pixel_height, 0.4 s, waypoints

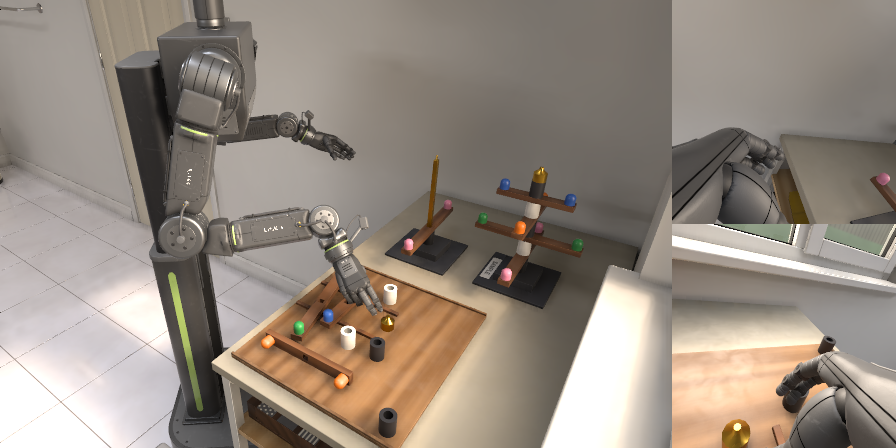R 76 649 818, 42 90 10, 21 1 -98, 51, tips 13 8 105, 20 71 106, 5 71 106, -8 34 55, -18 33 49. L 22 542 1415, 65 51 -57, -58 -16 -80, 81, tips 13 10 103, 18 -89 104, 3 -90 105, -11 -90 102, -24 -88 86. Base. Camera 742, 0 49 87, 100 1 0

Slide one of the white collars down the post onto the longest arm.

R341319080500516497500t500500500i500500500m500499500r500500499l500500500 L342154200500500500500
